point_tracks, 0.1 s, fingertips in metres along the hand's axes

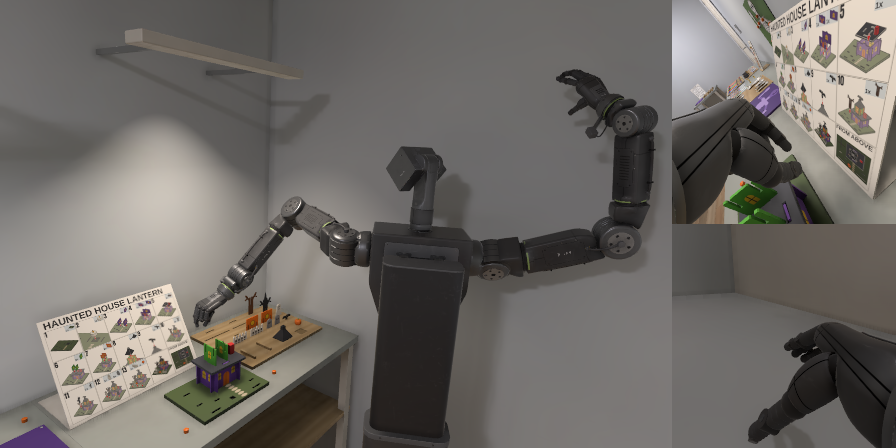R 628 -351 1136, -16 -16 97, -40 -89 -21, 81, tips 13 -10 103, 18 89 104, 3 90 105, -11 90 102, -24 88 86. L -450 333 1391, -28 95 13, 67 10 74, 7, tips 13 -25 105, 13 -53 106, 5 -36 62, -8 -33 55, -18 -33 50. Base. Camera 818, 6 -98 -21
0: (599.7, 87.1, 1.019)
1: (570.5, 111.7, 1.146)
2: (559.9, 76.4, 1.125)
3 thumb: (0.013, -0.010, 0.103)
4 index: (0.018, 0.089, 0.104)
5 middle: (0.003, 0.090, 0.105)
6 ring: (-0.011, 0.090, 0.102)
7 little: (-0.024, 0.088, 0.086)
10: (209.0, 289.2, 1.376)
11: (203.9, 322.3, 1.401)
12: (196.7, 323.0, 1.381)
13 thumb: (0.013, -0.025, 0.105)
14 index: (0.013, -0.053, 0.106)
15 middle: (0.005, -0.036, 0.062)
16 ring: (-0.008, -0.033, 0.055)
17 little: (-0.018, -0.033, 0.050)
base: (0.000, 0.000, 0.000)

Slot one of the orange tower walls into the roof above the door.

0: (599.7, 87.2, 1.019)
1: (570.5, 111.7, 1.147)
2: (560.0, 76.5, 1.125)
10: (212.7, 286.7, 1.430)
11: (204.0, 317.0, 1.459)
12: (196.8, 316.5, 1.442)
13 thumb: (0.013, -0.025, 0.104)
14 index: (0.013, -0.053, 0.105)
15 middle: (0.005, -0.037, 0.062)
